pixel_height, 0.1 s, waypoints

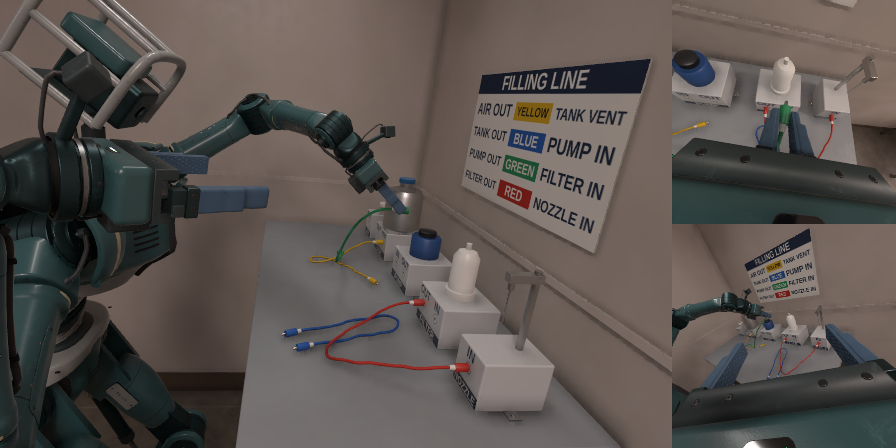R -109 90 423, 71 7 70, 69 8 -72, 110. L 153 201 845, 73 69 2, 3 0 -100, 14. Base. Camera 495, 3 29 96, 100 -10 0

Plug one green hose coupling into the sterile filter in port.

R223178405 L402260180500495500486 B500501500
